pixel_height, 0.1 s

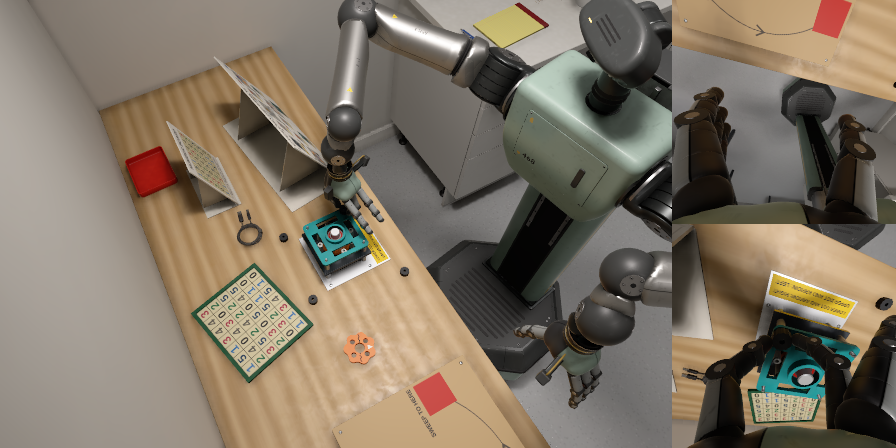R -19 1101 710, 4 100 -3, 76 -5 -64, 21, tips 0 -23 145, 23 103 129, 0 16 148, -23 103 129. L 367 945 256, 0 100 0, -60 0 80, 126, tips 0 76 145, 23 -74 147, 0 -74 147, -23 -74 147. Base. Camera 1222, -3 86 51, 100 4 0

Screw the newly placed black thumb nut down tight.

R343206120500559501485t500505500i500500500m500491497r500501499 L550361276 B500500500
